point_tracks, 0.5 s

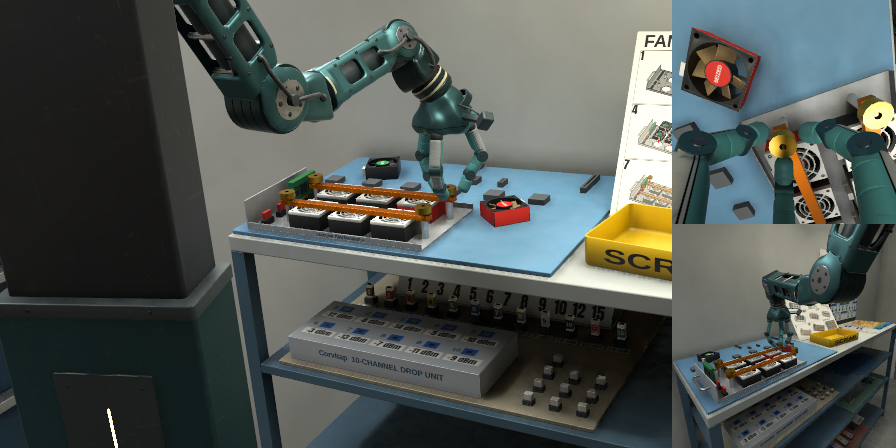R 177 -60 1532, 10 93 35, -99 13 -9, 32, tips 0 -25 152, 21 12 152, -21 12 152. Base. Camera 1444, -11 -93 -35
0: (442.1, 111.4, 1.490)
1: (462.5, 182.9, 1.534)
2: (430.6, 187.2, 1.530)
3: (0.000, -0.025, 0.152)
4: (0.021, 0.012, 0.152)
5: (-0.021, 0.012, 0.152)
base: (0.000, 0.000, 0.000)

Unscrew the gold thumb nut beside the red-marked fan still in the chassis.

0: (441.8, 111.2, 1.491)
1: (457.2, 188.2, 1.512)
2: (436.1, 181.2, 1.554)
5: (-0.020, 0.012, 0.152)
